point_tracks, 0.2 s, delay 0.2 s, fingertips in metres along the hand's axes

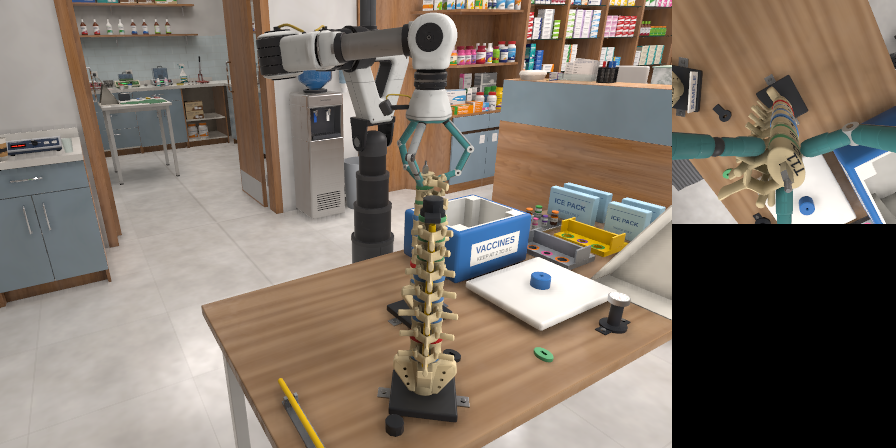R 179 -64 920, 3 92 38, 50 -34 79, 37, tips 0 -25 168, 19 12 167, -23 14 167. Base. Camera 566, -3 -93 -36
0: (426.7, 132.0, 0.874)
1: (418.6, 195.6, 0.898)
2: (428.4, 187.6, 0.943)
3 thumb: (0.000, -0.025, 0.168)
4 index: (0.019, 0.012, 0.167)
5 middle: (-0.023, 0.014, 0.167)
base: (0.000, 0.000, 0.000)

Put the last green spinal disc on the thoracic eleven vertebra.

0: (426.7, 131.9, 0.874)
1: (417.7, 196.4, 0.893)
2: (429.4, 186.8, 0.947)
3 thumb: (0.000, -0.030, 0.168)
4 index: (0.026, 0.016, 0.167)
5 middle: (-0.026, 0.015, 0.167)
